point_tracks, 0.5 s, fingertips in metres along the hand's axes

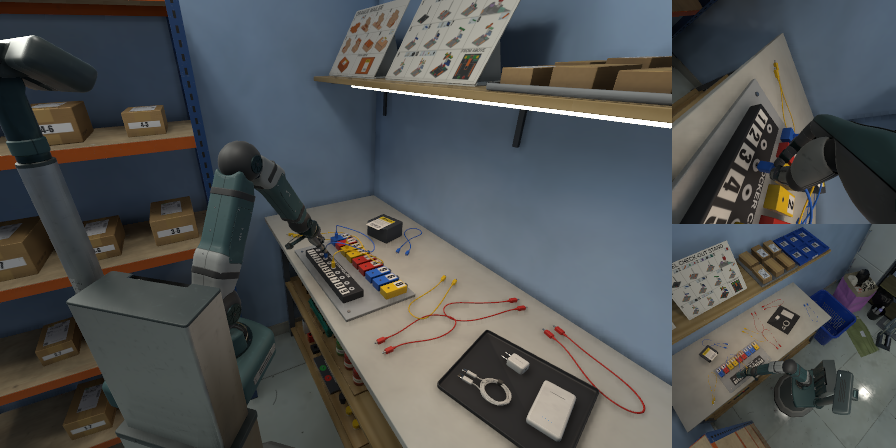R -45 97 1277, 50 73 47, -15 -46 87, 0, tips 15 39 124, 16 53 126, 6 44 66. Base. Camera 742, -3 -89 -45
0: (306.6, 225.7, 1.221)
1: (323.8, 249.6, 1.268)
2: (323.2, 246.8, 1.286)
3 thumb: (0.015, 0.039, 0.124)
4 index: (0.016, 0.053, 0.126)
5 middle: (0.006, 0.044, 0.066)
base: (0.000, 0.000, 0.000)

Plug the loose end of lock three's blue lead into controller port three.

0: (306.8, 226.9, 1.222)
1: (323.9, 250.7, 1.270)
2: (323.2, 248.0, 1.287)
3 thumb: (0.018, 0.066, 0.112)
4 index: (0.022, 0.026, 0.112)
5 middle: (0.006, 0.045, 0.063)
